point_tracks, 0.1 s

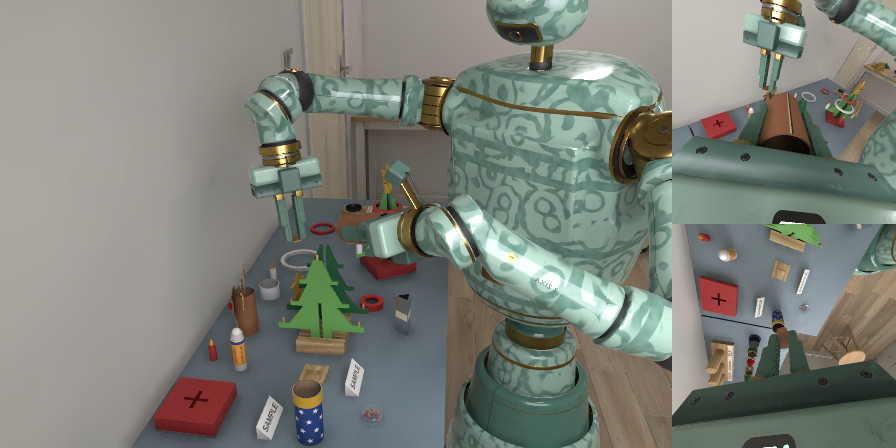R -70 15 997, 15 96 24, 94 -21 26, 13. L 41 6 893, -53 -2 84, 82 -26 51, 45. Base. Camera 1484, -4 -92 -40
0: (281.5, 161.7, 0.969)
1: (283.8, 234.1, 0.993)
2: (302.9, 229.9, 1.002)
10: (413.8, 229.1, 0.792)
11: (379.2, 221.2, 0.910)
12: (344.7, 232.8, 0.876)
base: (0.000, 0.000, 0.000)

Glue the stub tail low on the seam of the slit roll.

0: (295.0, 137.1, 0.942)
1: (300.6, 212.4, 0.960)
2: (317.3, 208.2, 0.971)
10: (413.9, 229.0, 0.792)
11: (378.4, 221.4, 0.909)
12: (345.5, 232.5, 0.877)
